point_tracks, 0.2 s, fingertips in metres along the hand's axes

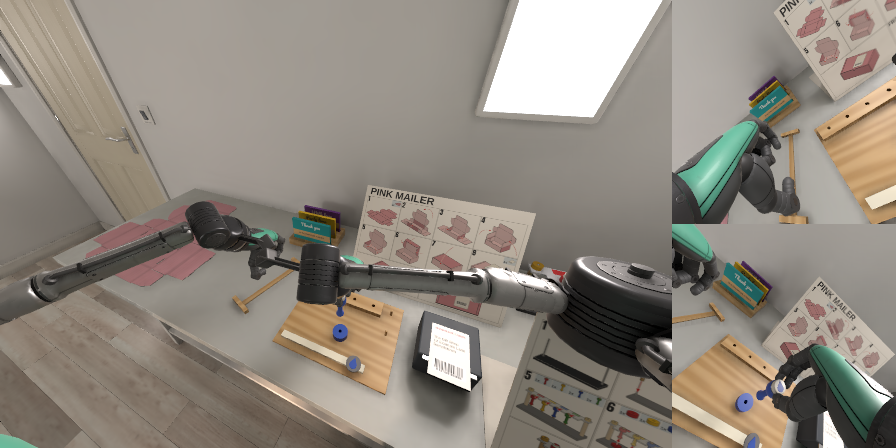R 13 151 486, 5 79 61, 37 -58 72, 13, tips 15 32 124, 23 61 126, 6 59 125, -10 43 56, -22 42 51. L -163 106 574, 0 81 58, -37 54 -75, 28, tips 16 -17 107, 16 -77 108, 7 -44 74, -10 -40 66, -22 -39 60. Base. Head 9 31. Camera 571, -1 -81 -58
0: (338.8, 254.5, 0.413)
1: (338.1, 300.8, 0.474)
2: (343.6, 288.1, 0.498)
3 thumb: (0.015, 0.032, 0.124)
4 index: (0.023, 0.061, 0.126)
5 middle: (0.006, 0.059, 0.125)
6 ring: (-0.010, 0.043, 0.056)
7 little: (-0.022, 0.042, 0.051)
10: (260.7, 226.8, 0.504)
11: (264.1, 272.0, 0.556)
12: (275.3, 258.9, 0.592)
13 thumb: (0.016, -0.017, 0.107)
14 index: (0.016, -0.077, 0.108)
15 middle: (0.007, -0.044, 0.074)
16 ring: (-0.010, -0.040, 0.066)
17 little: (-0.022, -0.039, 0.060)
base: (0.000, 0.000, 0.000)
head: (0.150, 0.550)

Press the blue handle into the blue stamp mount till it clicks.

0: (338.8, 258.8, 0.419)
1: (339.2, 301.3, 0.486)
2: (342.5, 293.7, 0.500)
3 thumb: (0.018, 0.052, 0.117)
4 index: (0.021, 0.046, 0.120)
5 middle: (0.006, 0.052, 0.122)
6 ring: (-0.010, 0.043, 0.055)
10: (260.8, 226.8, 0.504)
11: (264.2, 272.0, 0.556)
12: (275.3, 259.0, 0.592)
14 index: (0.016, -0.077, 0.107)
15 middle: (0.007, -0.044, 0.073)
17 little: (-0.021, -0.039, 0.059)
head: (0.148, 0.550)
